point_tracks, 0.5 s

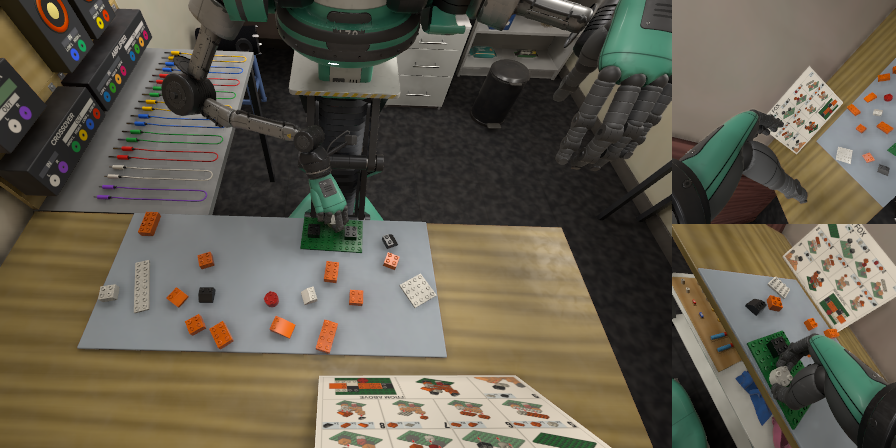R -6 -14 835, -4 55 84, 47 75 -47, 25, tips 15 27 124, 24 66 125, 7 68 125, -10 43 56, -22 42 51. L 280 -124 384, -3 53 85, 28 -81 51, 96, tips 15 12 123, 21 -106 124, 4 -106 125, -13 -107 122, -28 -104 102. Base. Camera 739, 3 -53 -85
0: (334.6, 188.7, 0.735)
1: (328.9, 211.6, 0.845)
2: (336.8, 224.1, 0.824)
3: (0.015, 0.027, 0.124)
4: (0.024, 0.066, 0.125)
5: (0.007, 0.068, 0.125)
6: (-0.010, 0.043, 0.056)
7: (-0.022, 0.042, 0.051)
10: (653.2, 13.2, 0.282)
11: (561.4, 92.1, 0.414)
12: (570.4, 154.1, 0.355)
13: (0.015, 0.012, 0.123)
14: (0.021, -0.106, 0.124)
15: (0.004, -0.106, 0.125)
16: (-0.013, -0.107, 0.122)
17: (-0.028, -0.104, 0.102)
base: (0.000, 0.000, 0.000)

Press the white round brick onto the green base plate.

0: (333.6, 191.5, 0.745)
1: (329.3, 215.7, 0.852)
2: (334.5, 224.1, 0.838)
3: (0.016, 0.039, 0.121)
4: (0.023, 0.061, 0.124)
5: (0.007, 0.061, 0.123)
6: (-0.011, 0.042, 0.056)
7: (-0.021, 0.041, 0.051)
10: (653.2, 13.4, 0.282)
11: (561.4, 92.2, 0.414)
12: (570.4, 154.3, 0.355)
